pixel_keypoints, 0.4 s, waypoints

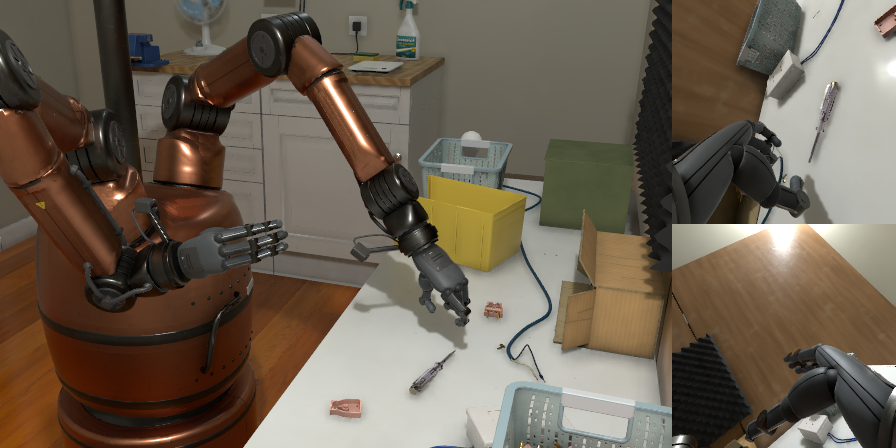R -92 6 916, 88 -30 35, 37 1 -93, 81, tips 13 -10 103, 18 89 104, 3 90 105, -11 90 102. L 170 148 1097, 19 88 45, -58 -27 77, 30, tips 13 -10 91, 13 -69 91, 5 -37 62, -8 -34 55. Camera 585, 0 -94 -35

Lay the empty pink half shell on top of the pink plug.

R339549500 L542592420562681424573710410t500500500i500500500m500500500r500500500
